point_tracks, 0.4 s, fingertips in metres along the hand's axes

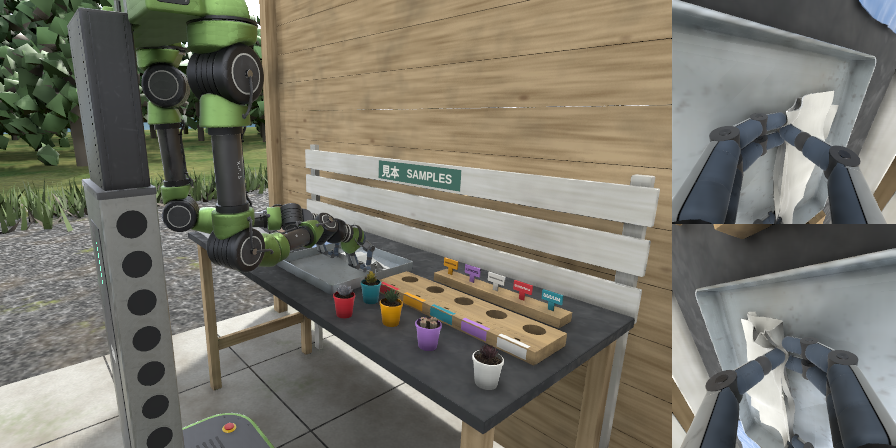R 102 135 1427, 43 74 51, -68 64 -36, 0, tips 0 -6 142, 12 6 144, -12 7 144. L -3 101 1567, 42 75 51, 69 -63 36, 0, tips 0 4 141, 12 -6 144, -12 -6 144. Base. Camera 1320, -1 -97 -25
0: (351.0, 237.6, 1.366)
1: (368.0, 262.1, 1.431)
2: (364.0, 266.2, 1.423)
3 thumb: (0.000, -0.006, 0.142)
4 index: (0.012, 0.006, 0.144)
5 middle: (-0.012, 0.007, 0.144)
10: (319.4, 226.2, 1.506)
11: (336.1, 249.2, 1.570)
12: (332.3, 252.8, 1.563)
13 thumb: (0.000, 0.004, 0.141)
14 index: (0.012, -0.006, 0.144)
15 middle: (-0.012, -0.006, 0.144)
base: (0.000, 0.000, 0.000)

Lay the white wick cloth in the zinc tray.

0: (350.6, 237.9, 1.365)
1: (367.7, 262.3, 1.430)
2: (363.7, 266.4, 1.423)
3 thumb: (0.000, 0.012, 0.131)
4 index: (0.012, -0.009, 0.136)
5 middle: (-0.012, -0.009, 0.136)
10: (319.1, 226.8, 1.505)
11: (335.8, 249.6, 1.570)
12: (332.0, 253.2, 1.563)
13 thumb: (0.000, -0.013, 0.131)
14 index: (0.012, 0.009, 0.137)
15 middle: (-0.012, 0.009, 0.136)
